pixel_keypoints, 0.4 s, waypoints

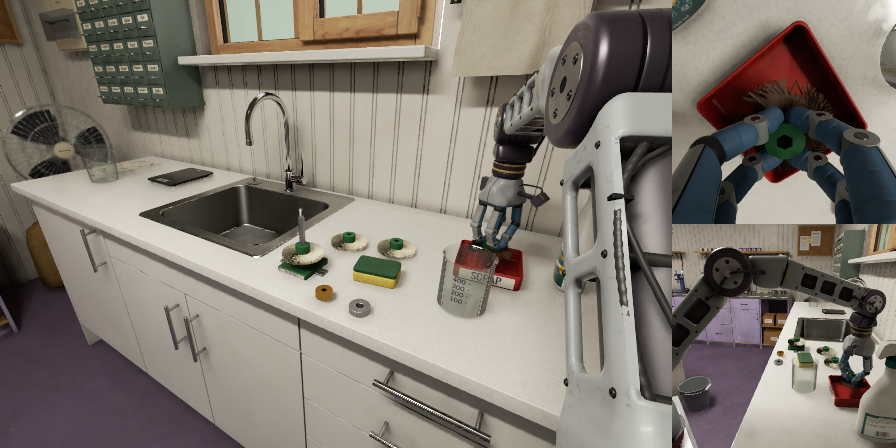R 348 37 728, -1 91 41, -88 19 -44, 1, tips 19 -7 146, 18 9 146, -18 9 146, -18 -8 146. Base. Head -14 24. Camera 407, 0 -91 -41

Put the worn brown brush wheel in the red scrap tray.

R664472517654544515650546519t499507497i500490496m500491496r500510496 B500500500 E501500
